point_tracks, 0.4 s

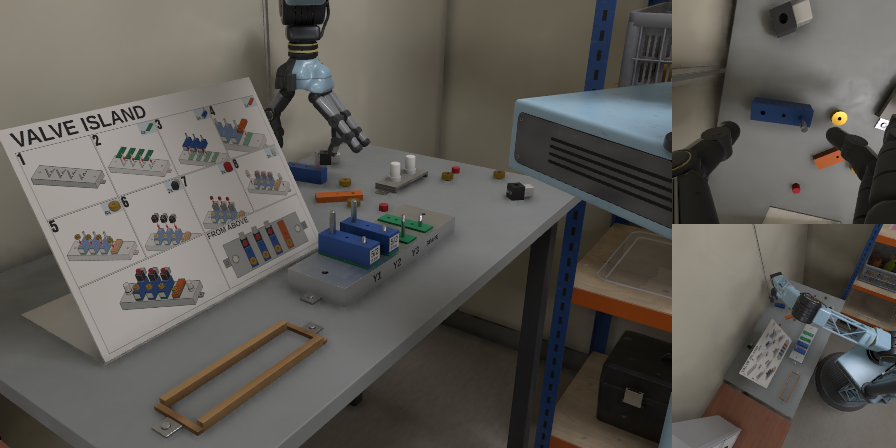R -65 -170 1367, 0 92 39, 93 14 -34, 103, tips 0 -64 176, 30 120 161, 0 61 178, -30 125 157. Base. Camera 460, -1 -92 -39
0: (302.8, 84.1, 1.320)
1: (277.7, 139.0, 1.388)
2: (331.3, 144.8, 1.346)
3: (0.000, -0.064, 0.176)
4: (0.030, 0.120, 0.161)
5: (0.000, 0.061, 0.178)
6: (-0.030, 0.125, 0.157)
base: (0.000, 0.000, 0.000)

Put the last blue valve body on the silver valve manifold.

0: (301.2, 88.5, 1.327)
1: (277.4, 142.1, 1.399)
2: (328.6, 149.5, 1.349)
3: (0.000, -0.065, 0.176)
4: (0.030, 0.125, 0.156)
5: (0.000, 0.062, 0.178)
6: (-0.030, 0.124, 0.156)
